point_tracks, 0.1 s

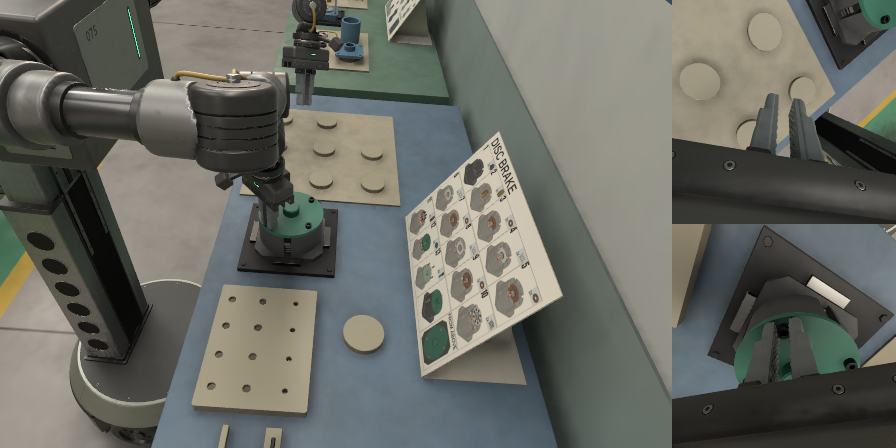R -139 -9 963, -6 71 70, -66 -55 51, 12. L -79 -304 1138, -8 95 31, -72 17 -67, 12. Base. Camera 769, 6 -71 -70
0: (265.8, 173.2, 0.880)
1: (272.7, 223.0, 0.955)
2: (263.8, 214.6, 0.971)
10: (305.8, 47.2, 1.101)
11: (297.9, 99.1, 1.128)
12: (308.0, 99.3, 1.149)
base: (0.000, 0.000, 0.000)

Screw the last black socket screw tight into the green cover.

0: (265.5, 173.3, 0.879)
1: (272.2, 226.1, 0.949)
2: (263.7, 211.8, 0.977)
10: (305.6, 47.1, 1.100)
11: (297.8, 99.1, 1.127)
12: (307.9, 99.3, 1.149)
